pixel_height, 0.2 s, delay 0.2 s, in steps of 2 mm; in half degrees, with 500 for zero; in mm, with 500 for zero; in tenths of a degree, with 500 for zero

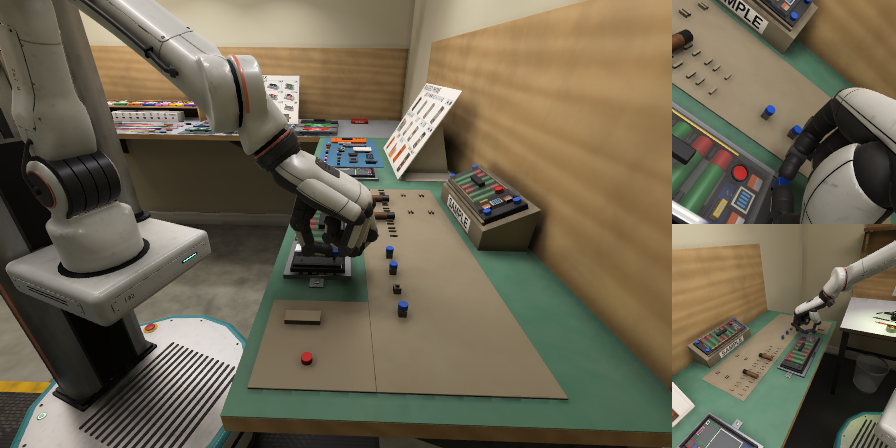R 3 291 431, 0 100 0, 100 0 0, 0, tips 24 51 154, 26 80 156, 9 64 89, -14 61 80, -31 59 72. Base. Camera 1143, 0 46 89, 100 -1 0

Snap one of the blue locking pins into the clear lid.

R334260424t502510496i502489494m500499501r500500500l501500500 B500500500
